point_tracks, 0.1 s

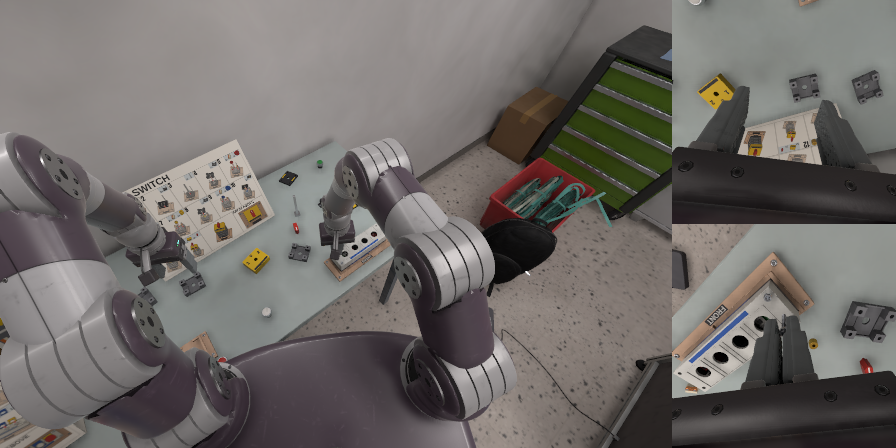R 2 79 891, 0 56 83, -99 10 -8, 7. L -385 108 706, 0 56 83, -98 15 -10, 64. Base. Camera 891, 0 -57 -82
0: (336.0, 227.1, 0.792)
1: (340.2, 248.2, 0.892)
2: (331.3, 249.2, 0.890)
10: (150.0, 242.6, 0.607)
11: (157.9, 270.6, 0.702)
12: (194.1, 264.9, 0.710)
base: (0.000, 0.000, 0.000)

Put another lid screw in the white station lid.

0: (335.1, 226.7, 0.794)
1: (338.2, 247.9, 0.894)
2: (331.7, 248.6, 0.893)
10: (149.9, 242.7, 0.607)
11: (157.8, 270.6, 0.702)
12: (194.0, 264.9, 0.710)
